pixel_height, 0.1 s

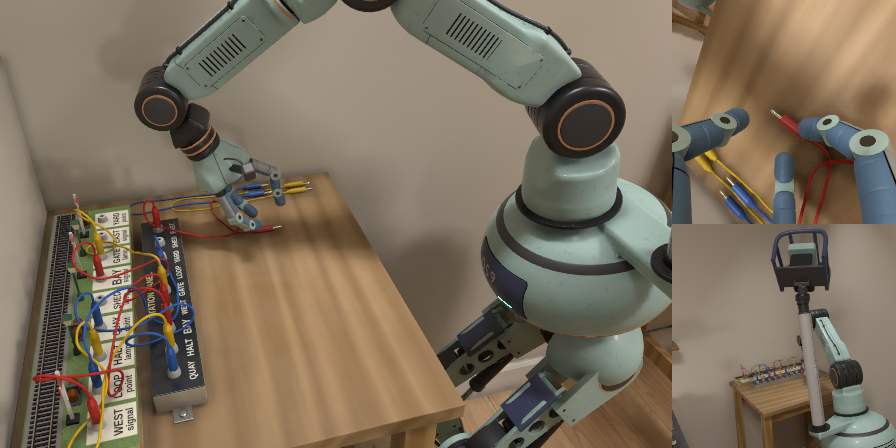R -130 571 899, 48 87 13, -84 50 -23, 41, tips 0 -40 146, 19 11 146, -19 11 147. Base. Camera 612, 0 55 83, 100 0 0

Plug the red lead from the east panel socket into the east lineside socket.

R257208047496503515501t500499500i500500500m499500500 B500500500
